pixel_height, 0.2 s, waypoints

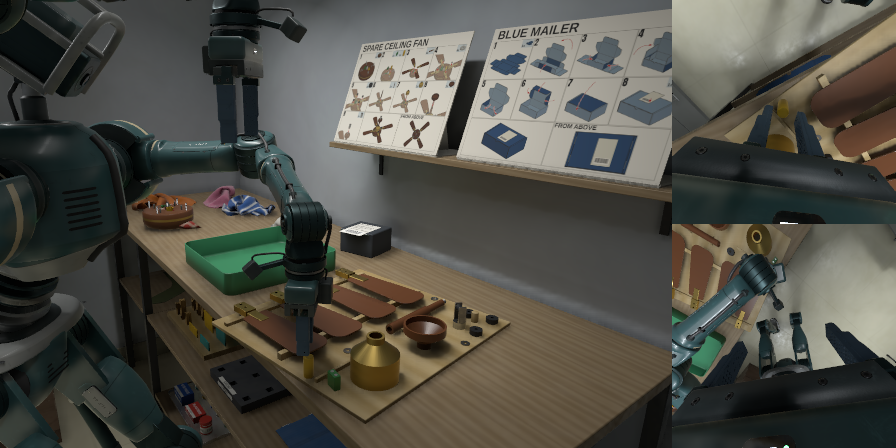R -136 53 698, 0 100 0, -7 0 -100, 110. L -48 404 726, 0 100 0, 9 0 100, 32. Base. Camera 477, 0 26 96, 100 -1 0

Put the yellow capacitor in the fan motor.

R240130423 L306346063500499500500 B500500500
